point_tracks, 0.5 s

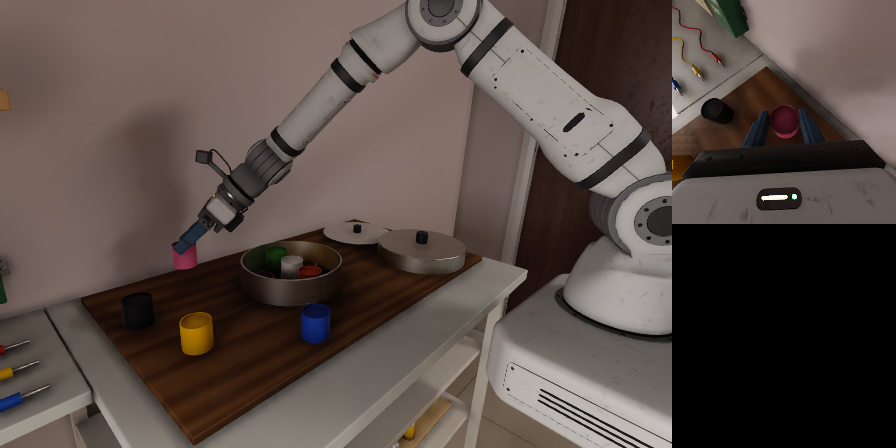R -289 35 713, -74 67 8, -16 -29 94, 43. Camera 357, 4 -95 -30
0: (228.5, 198.6, 0.703)
1: (179.8, 247.0, 0.683)
2: (187.1, 235.8, 0.742)

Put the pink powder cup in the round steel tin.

0: (286.6, 182.3, 0.713)
1: (241.9, 230.3, 0.689)
2: (240.7, 221.9, 0.738)
